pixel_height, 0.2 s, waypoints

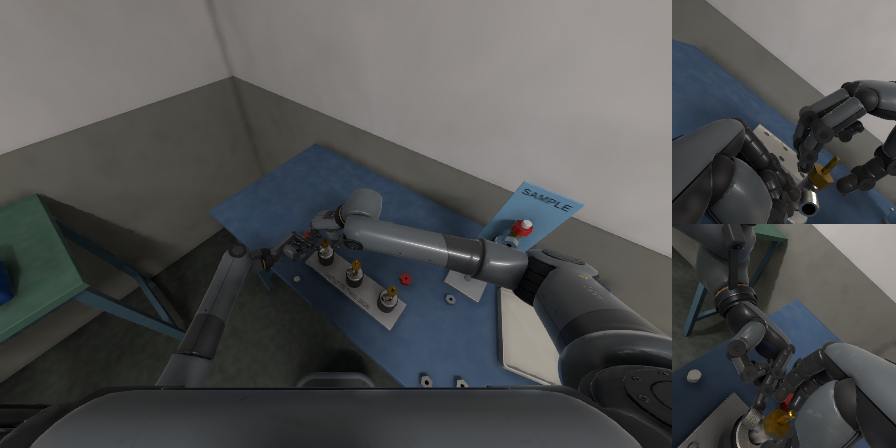R -33 571 381, 0 100 0, -86 0 51, 38, tips 17 19 123, 26 74 125, 6 74 124, -13 40 67. L -68 611 376, 96 26 -13, -13 0 -99, 0, tips 23 -44 81, 23 -47 124, 6 -44 75, -13 -40 67. Base. Head 0 52. Camera 696, 0 79 62, 100 0 0

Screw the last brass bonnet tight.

R324239126500453500499t500501500i500500500m500500500r500500500 L314248085t500500499i500499500m500500500r500500500
